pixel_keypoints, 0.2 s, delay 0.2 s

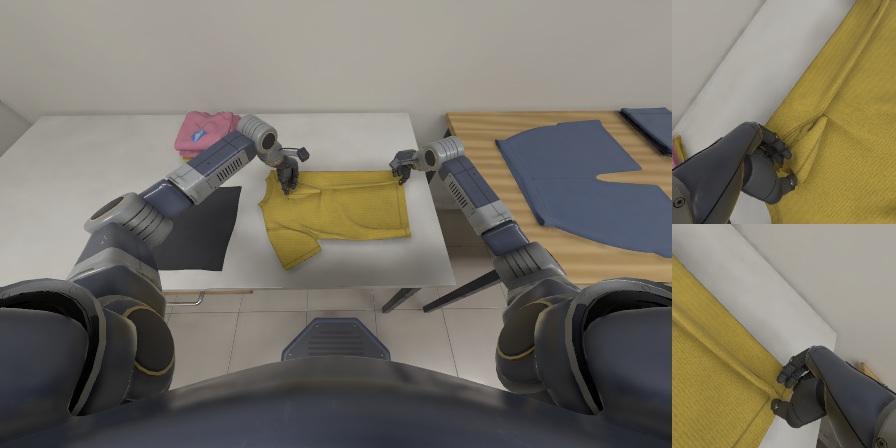R 214 -158 765, 0 49 87, -22 -85 48, 23, tips 15 27 124, 21 65 125, 4 66 125, -13 64 122, -27 67 109. L -152 -118 731, -10 74 66, -29 62 -73, 24, tips 15 -28 124, 22 -65 126, 4 -68 126, -13 -67 122, -28 -68 110. Base. Head 0 60. Camera 1413, 0 -50 -87

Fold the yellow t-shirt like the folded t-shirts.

R572387484566438482560421490t500497500i500504500m500504500r501506499l500505500 L449394474449452483455438490t500503500i500496499m500498500r500498500l501496499 E500499
